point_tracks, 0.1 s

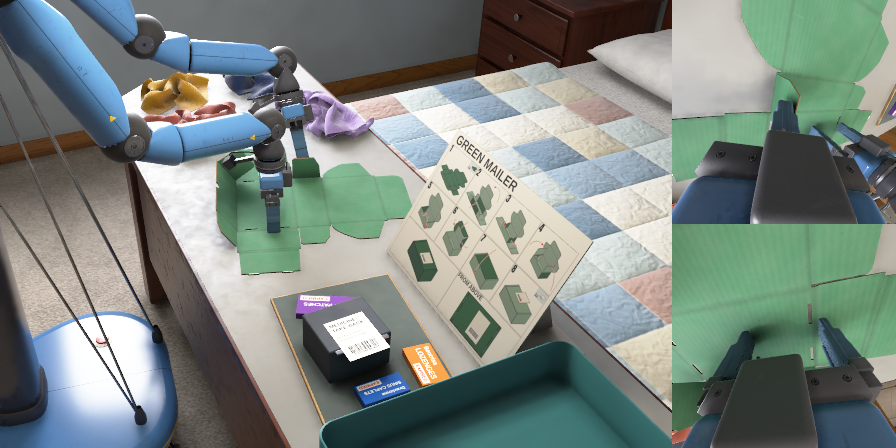R -142 -22 1804, 0 82 57, 12 56 -82, 94. L -81 -165 1930, 21 96 20, 11 18 -98, 0. Base. Camera 1022, 1 -82 -57
0: (269.2, 167.1, 1.736)
1: (270.2, 199.6, 1.851)
2: (272.9, 227.8, 1.758)
10: (290.1, 104.8, 1.906)
11: (301.6, 154.6, 1.921)
12: (301.0, 153.7, 1.940)
base: (0.000, 0.000, 0.000)

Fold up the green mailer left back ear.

0: (268.8, 172.3, 1.742)
1: (269.0, 204.6, 1.856)
2: (272.4, 232.8, 1.763)
10: (291.7, 112.9, 1.897)
11: (303.1, 162.9, 1.911)
12: (302.6, 162.0, 1.930)
